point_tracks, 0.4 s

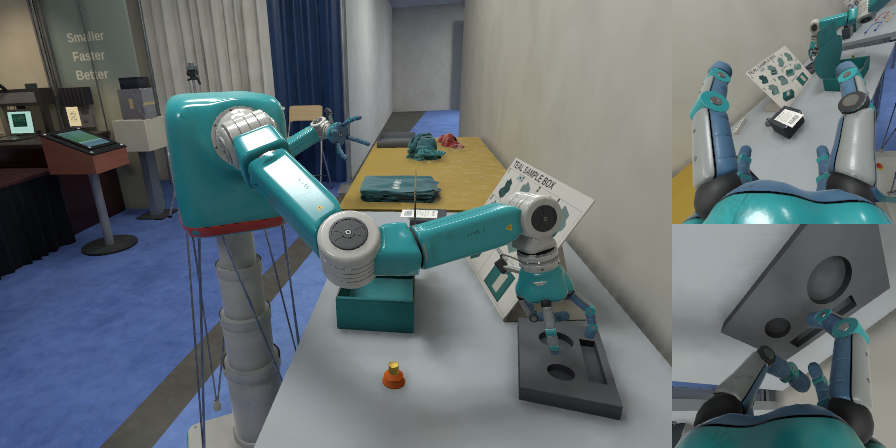R 364 185 719, 28 93 23, 89 -16 -43, 16, tips 0 24 85, 39 0 123, 0 53 123, -40 0 123. L 56 -302 1498, 53 33 -78, -78 -16 -60, 126, tips 0 73 123, 73 0 123, 0 -73 123, -73 0 123. Base. Camera 1319, -5 -94 -34
0: (539.1, 267.8, 0.692)
1: (539.4, 333.3, 0.727)
2: (563.2, 332.2, 0.711)
3: (0.000, 0.024, 0.085)
4: (0.039, 0.000, 0.123)
5: (0.000, 0.053, 0.123)
6: (-0.040, 0.000, 0.123)
10: (332.9, 131.4, 1.592)
11: (334.6, 130.8, 1.454)
12: (366.3, 142.7, 1.542)
13: (0.000, 0.073, 0.123)
14: (0.073, 0.000, 0.123)
15: (0.000, -0.073, 0.123)
16: (-0.073, 0.000, 0.123)
base: (0.000, 0.000, 0.000)

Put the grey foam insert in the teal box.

0: (538.5, 261.4, 0.714)
1: (538.6, 325.2, 0.749)
2: (562.1, 323.9, 0.733)
3: (0.000, 0.023, 0.084)
5: (0.000, 0.054, 0.123)
6: (-0.039, 0.000, 0.123)
10: (332.9, 131.4, 1.592)
11: (334.6, 130.8, 1.454)
12: (366.4, 142.7, 1.542)
base: (0.000, 0.000, -0.001)
